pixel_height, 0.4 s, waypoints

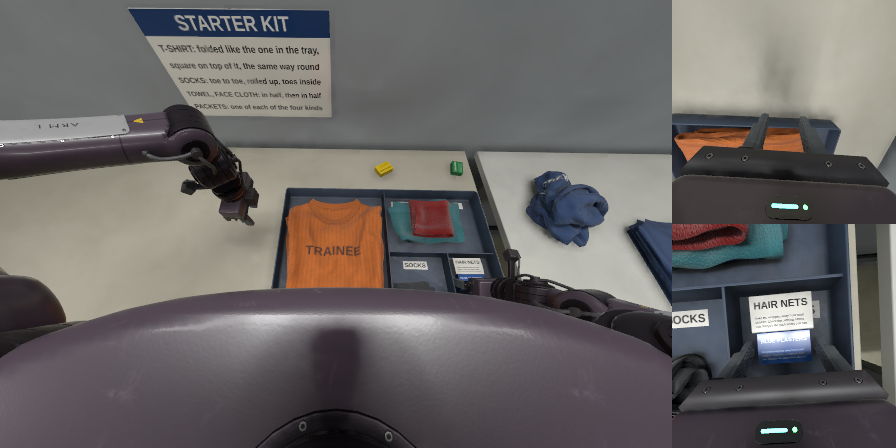R 401 666 144, 0 93 37, 100 0 -1, 87. L -237 542 308, -1 100 8, 3 -8 100, 44. Base. Head 0 63. Camera 693, 0 89 45, 100 0 0

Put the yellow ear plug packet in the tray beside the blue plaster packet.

R483278086500499500500 L250212150 B500500500 E500500
